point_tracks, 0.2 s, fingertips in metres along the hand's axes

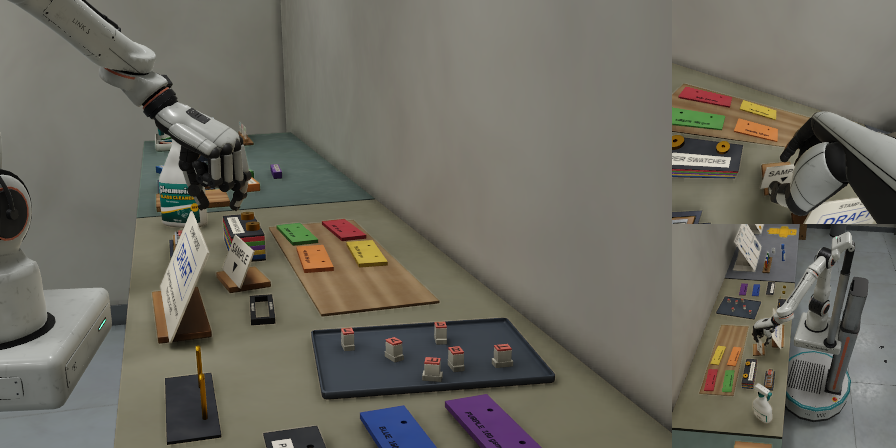R -218 -44 1457, 5 93 37, 98 3 -20, 22, tips 21 36 176, 22 97 178, 9 62 105, -14 57 94, -30 55 84. Base. Camera 464, -3 -97 -25
0: (211.0, 136.7, 1.412)
1: (207.1, 198.8, 1.461)
2: (228.7, 199.4, 1.453)
3 thumb: (0.021, 0.036, 0.176)
4 index: (0.022, 0.097, 0.178)
5 middle: (0.009, 0.062, 0.105)
6 ring: (-0.014, 0.057, 0.094)
7 little: (-0.030, 0.055, 0.084)
base: (0.000, 0.000, 0.000)

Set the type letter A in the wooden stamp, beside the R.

0: (223.1, 133.8, 1.368)
1: (220.5, 197.7, 1.419)
2: (242.0, 198.7, 1.406)
3 thumb: (0.021, 0.037, 0.176)
4 index: (0.021, 0.097, 0.178)
7 little: (-0.030, 0.056, 0.084)
